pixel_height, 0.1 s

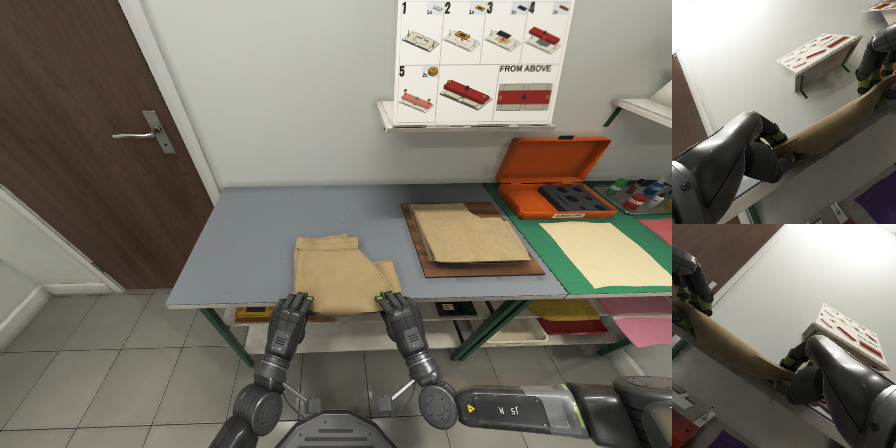R 113 571 293, -29 47 83, -15 -88 44, 5, tips 15 39 124, 21 59 126, 4 58 125, -13 55 122, -28 54 109. L -71 570 289, 26 47 85, -14 88 -45, 6, tips 17 -39 122, 20 -61 125, 4 -61 125, -12 -57 122, -27 -56 109. Base. Head 0 41. Camera 584, 0 70 71, 100 0 0

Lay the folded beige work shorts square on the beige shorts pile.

R380303015500500500495t502520492i499486495m500493497r500497499l500500500 L307304015499500500494t500485494i500514495m501506498r500502499l500500500 B500500500 E501500
